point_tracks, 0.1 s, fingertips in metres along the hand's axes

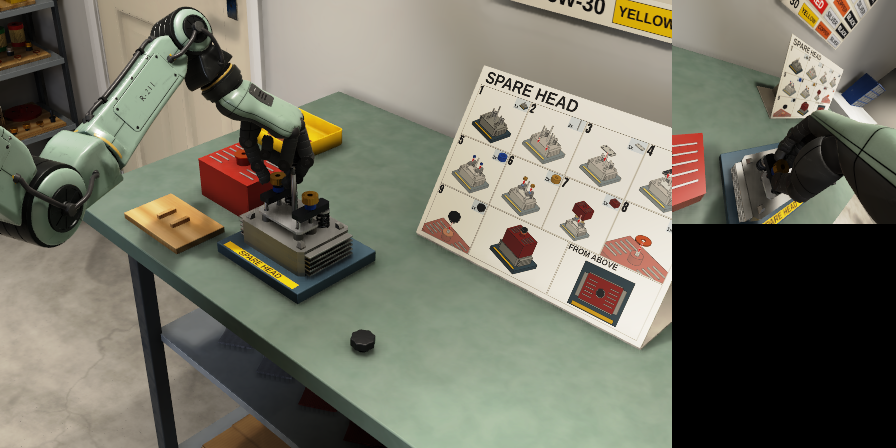R -94 -80 1343, 1 84 54, 100 3 -6, 18, tips 19 38 148, 31 74 150, 7 75 150, -14 52 67. Base. Camera 785, 0 -85 -53
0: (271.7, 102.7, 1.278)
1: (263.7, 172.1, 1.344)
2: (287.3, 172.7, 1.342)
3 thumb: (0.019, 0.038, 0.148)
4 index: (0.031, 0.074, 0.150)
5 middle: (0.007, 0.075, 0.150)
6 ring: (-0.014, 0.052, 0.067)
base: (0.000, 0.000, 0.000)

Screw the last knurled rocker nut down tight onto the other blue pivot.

0: (271.8, 102.8, 1.278)
1: (263.2, 173.3, 1.341)
2: (287.3, 172.4, 1.343)
3 thumb: (0.019, 0.037, 0.148)
4 index: (0.032, 0.074, 0.150)
5 middle: (0.007, 0.075, 0.149)
6 ring: (-0.014, 0.051, 0.069)
